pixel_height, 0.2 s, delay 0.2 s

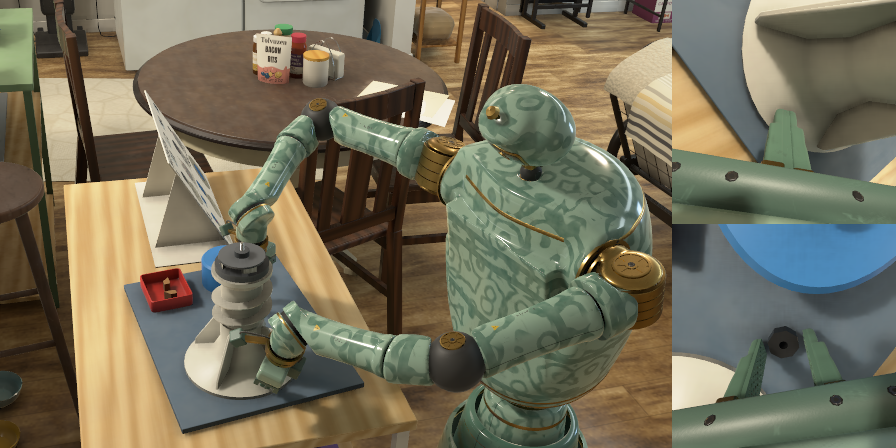R -122 1091 1524, 0 100 0, 56 0 83, 40. L -70 1089 1258, -23 90 38, 31 -30 90, 0. Base. Camera 1126, 3 51 86, 100 -5 0

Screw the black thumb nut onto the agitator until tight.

R250301027500501500500 L266380037500500500500 B500500500
